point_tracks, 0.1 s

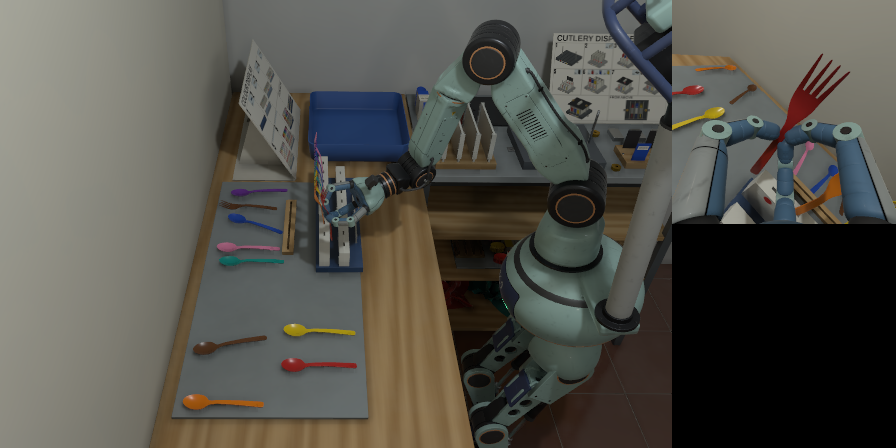R -28 -19 1433, -87 45 -19, -45 -60 66, 5, tips 0 -14 133, 7 6 129, -7 6 130. Base. Camera 1973, 2 -76 -65
0: (367.8, 192.3, 1.457)
1: (325.5, 218.2, 1.425)
2: (320.7, 211.7, 1.442)
3: (0.000, -0.014, 0.133)
4: (0.007, 0.006, 0.129)
5: (-0.007, 0.006, 0.130)
base: (0.000, 0.000, 0.000)

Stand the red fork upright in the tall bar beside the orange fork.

0: (370.6, 188.1, 1.472)
1: (323.3, 204.8, 1.454)
2: (321.3, 199.8, 1.469)
3: (0.000, -0.007, 0.129)
4: (0.004, 0.003, 0.127)
5: (-0.005, 0.002, 0.128)
